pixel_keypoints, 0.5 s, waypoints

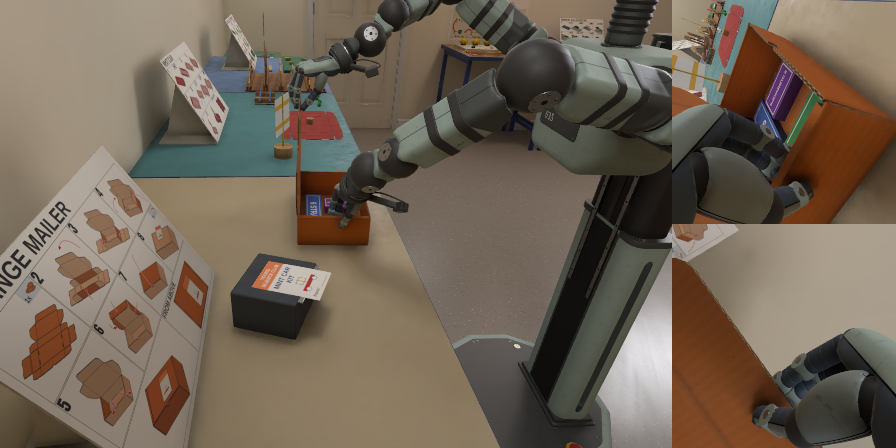R -77 -259 939, -39 84 37, -87 -22 -43, 1, tips 13 31 105, 18 46 106, 3 44 105, -11 42 102. L 12 -5 930, -31 79 53, 4 57 -82, 5, tips 13 -32 103, 18 -49 105, 3 -50 104, -11 -50 102. Base. Camera 1318, 4 -87 -50

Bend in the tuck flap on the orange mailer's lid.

R494242506474323501468319504t502522491i499486494m500497498r501495498 L524425500505499503504491497t501486494i499509497m500505498r501503499 B500500500
